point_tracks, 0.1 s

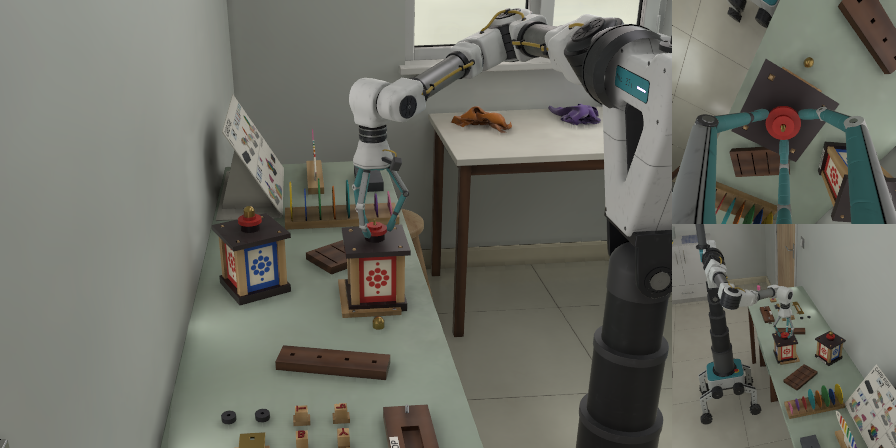R 84 7 1706, 3 92 40, -100 5 -4, 51, tips 0 -33 199, 27 16 199, -27 16 199. Base. Camera 872, -3 -92 -40
0: (372.4, 175.2, 1.658)
1: (389.0, 225.5, 1.707)
2: (357.1, 227.1, 1.704)
3: (0.000, -0.033, 0.199)
4: (0.027, 0.016, 0.199)
5: (-0.027, 0.016, 0.199)
base: (0.000, 0.000, 0.000)

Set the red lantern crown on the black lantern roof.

0: (372.4, 175.0, 1.658)
1: (391.2, 225.2, 1.707)
2: (354.7, 227.0, 1.704)
3: (0.000, -0.039, 0.199)
4: (0.033, 0.019, 0.199)
5: (-0.034, 0.019, 0.199)
